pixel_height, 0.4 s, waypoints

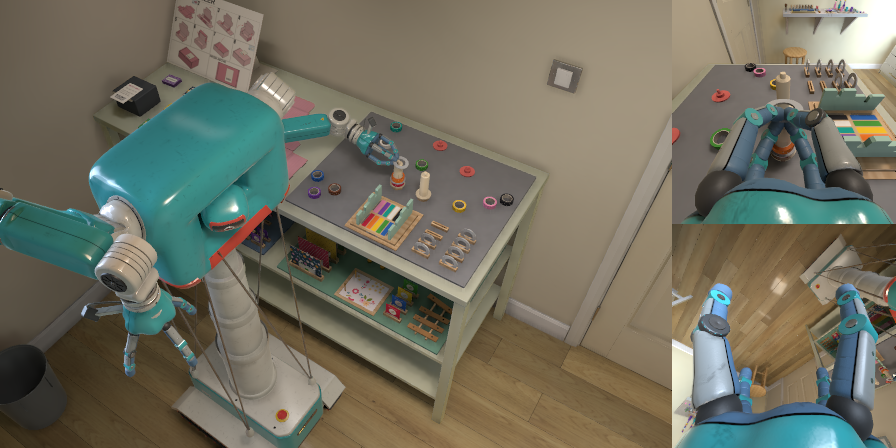R -333 934 559, 0 100 0, 58 0 81, 126, tips 0 -73 123, 72 0 123, 0 72 123, -72 0 123. L 136 1319 1415, 80 25 -54, -25 -69 -68, 2, tips 0 7 123, 7 0 122, 0 -8 122, -8 0 123. Base. Camera 1443, -2 75 66, 100 3 0

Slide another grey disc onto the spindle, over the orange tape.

R161338509i500500500r500500500 L392160112501500500498t500488493i486502491m498514492r515502491 B500500500
